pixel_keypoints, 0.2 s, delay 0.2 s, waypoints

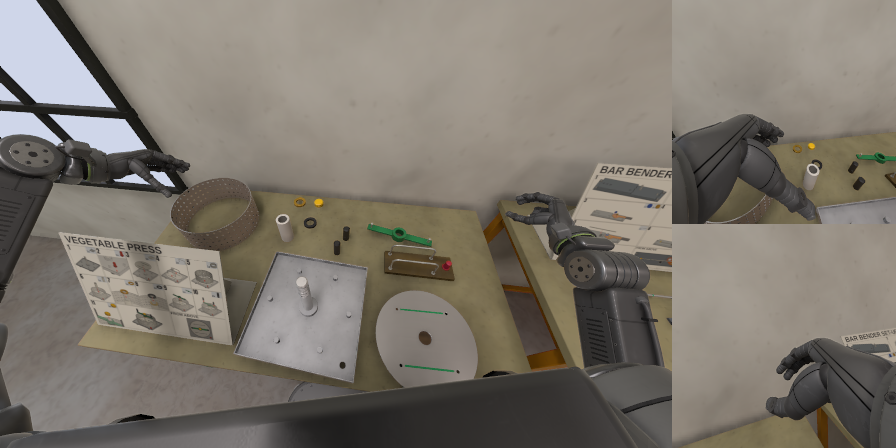R 429 -39 532, -39 -22 90, 68 -72 12, 32, tips 12 18 105, 20 62 106, 5 62 105, -8 34 56, -18 33 50. L -373 -106 523, 68 44 58, 2 78 -62, 81, tips 13 10 103, 18 -89 104, 3 -89 105, -11 -90 102, -24 -88 86. Base. Head -6 52. Camera 758, 0 -62 -78

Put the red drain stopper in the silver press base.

R720487640657508596661480616t500500500i500500500m500500500r500500499l500500501 L276381498331453499349411499 B500500500
